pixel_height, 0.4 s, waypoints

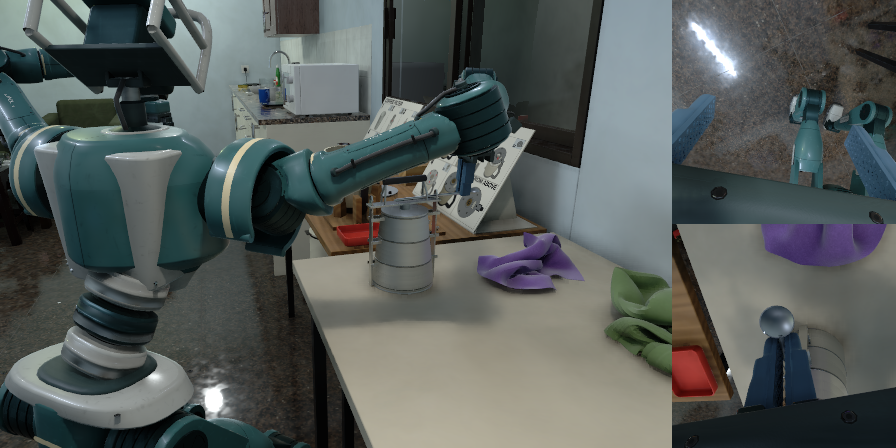R 259 267 1005, -3 99 11, 30 12 -95, 4. L -459 221 1236, 0 100 0, 91 0 -42, 110. Base. Camera 455, 0 32 95, 100 1 0

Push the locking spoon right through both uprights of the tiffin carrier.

R444189189500500501496 B500500500
